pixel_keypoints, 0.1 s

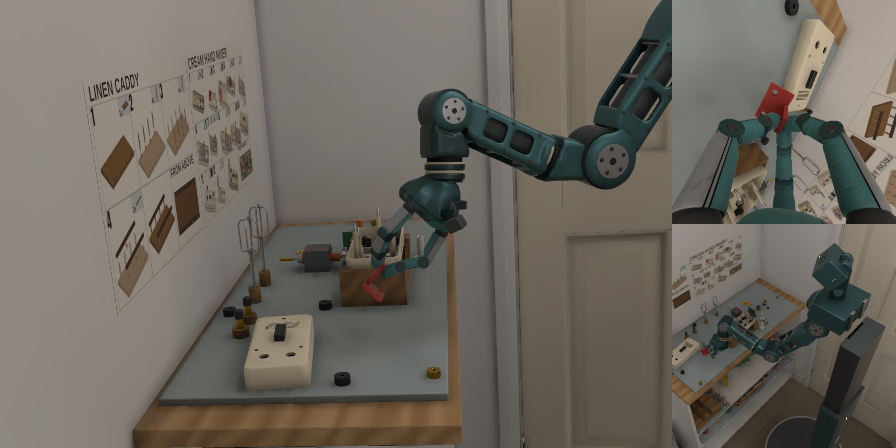R 69 57 1317, -63 76 14, -76 -64 7, 3, tips 0 -14 153, 7 4 150, -7 4 150. Base. Camera 527, -8 -96 -25

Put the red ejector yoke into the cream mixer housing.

R595458514546551511537539507t500520487i497489496m503489495 B500500500
